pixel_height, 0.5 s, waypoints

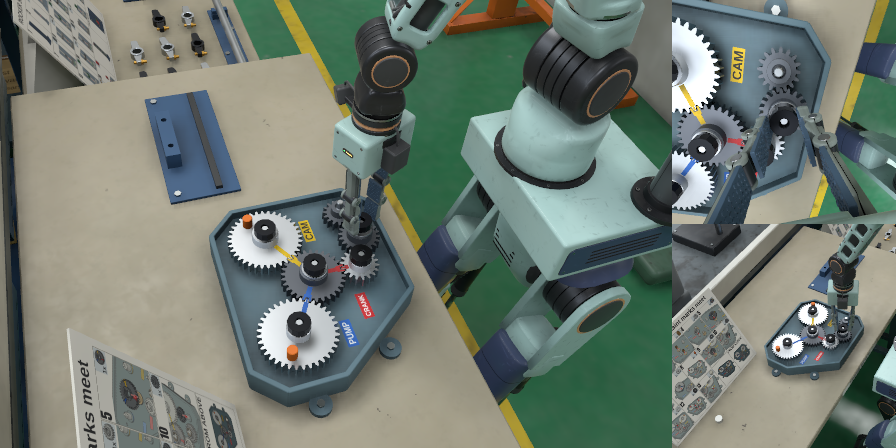R 90 727 653, 0 100 0, 71 -1 70, 31. Base. Camera 828, 5 75 65, 100 -7 0

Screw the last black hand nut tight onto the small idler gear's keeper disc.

R361213101500500501487 B500500500
